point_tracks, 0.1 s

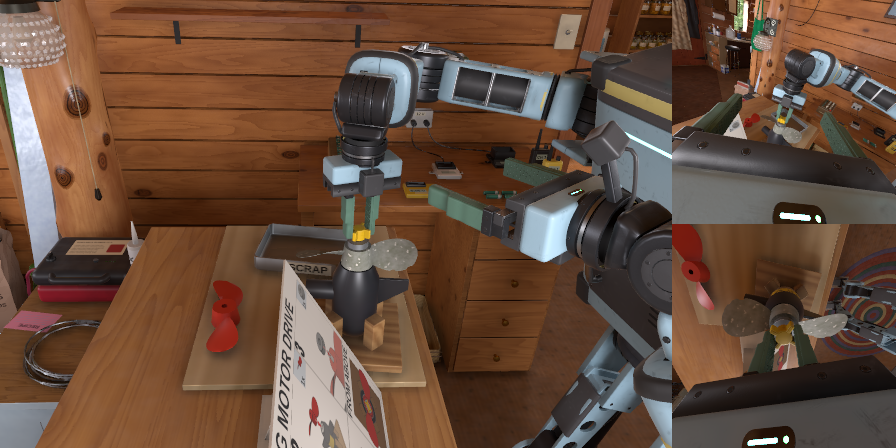R 37 6 830, -3 87 49, 93 -15 32, 27. L 153 -44 551, -59 -35 73, 81 -29 51, 110. Camera 658, 3 -87 -49
0: (362.0, 157.3, 0.771)
1: (344.3, 229.1, 0.823)
2: (371.0, 224.6, 0.838)
10: (584.2, 220.9, 0.464)
11: (516.8, 167.2, 0.585)
12: (435.6, 197.6, 0.518)

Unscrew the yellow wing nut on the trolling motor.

0: (362.0, 157.4, 0.771)
1: (354.2, 229.0, 0.824)
2: (362.0, 224.4, 0.837)
10: (584.3, 220.7, 0.464)
11: (516.9, 167.0, 0.585)
12: (435.7, 197.3, 0.518)
